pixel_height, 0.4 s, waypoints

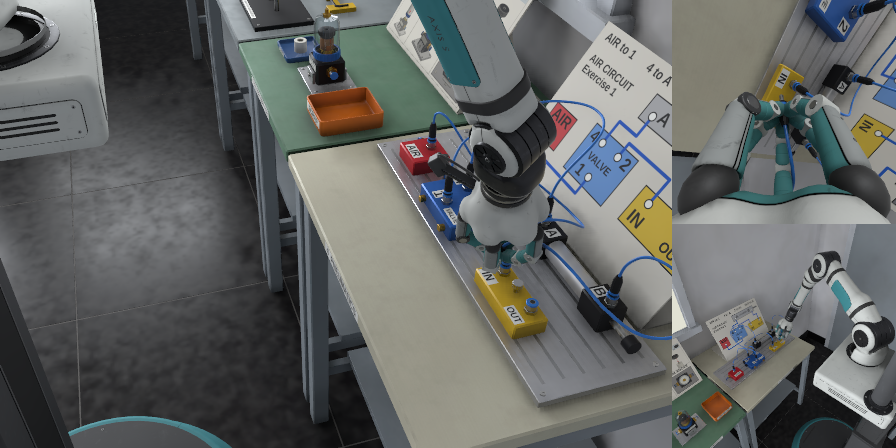R 222 645 730, 14 93 34, 99 -11 -12, 8, tips 0 -11 143, 10 -3 143, 8 8 143, -9 9 143, -11 -4 143. Base. Camera 771, 0 64 77, 100 0 0

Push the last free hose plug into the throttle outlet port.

R516254130478478486501t500516488i475508480m483478479r518479480l525508481 B500500500
